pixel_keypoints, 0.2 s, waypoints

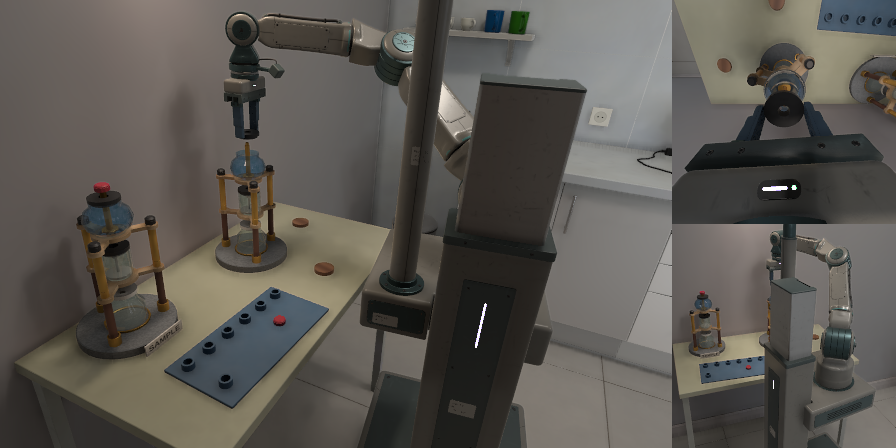R -214 -227 1083, -5 90 43, -35 39 -85, 56. Base. Camera 622, 4 -90 -44

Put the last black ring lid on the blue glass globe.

R408285501417358498402367505 B500500500
